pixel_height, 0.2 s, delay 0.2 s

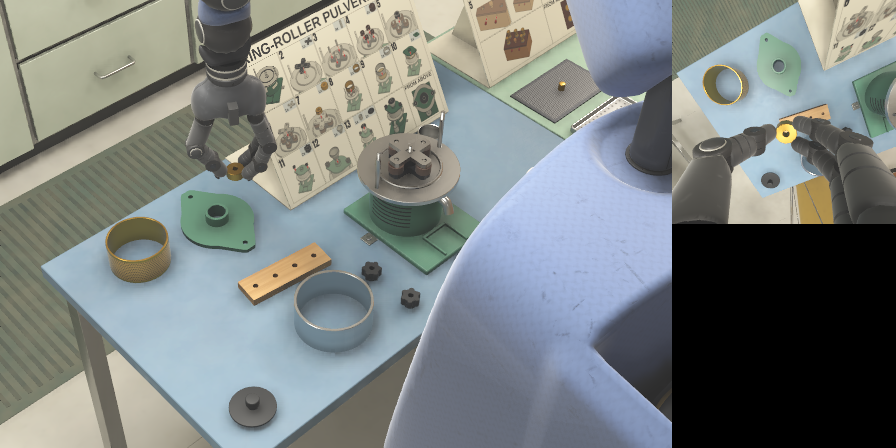R -146 1127 1238, -1 100 1, 97 0 24, 19, tips 0 -21 176, 15 20 177, -15 21 178. Base. Camera 1360, 1 71 70, 100 -1 0

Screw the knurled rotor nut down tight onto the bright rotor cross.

R299140244499457499485t500509497i500494498m500493498
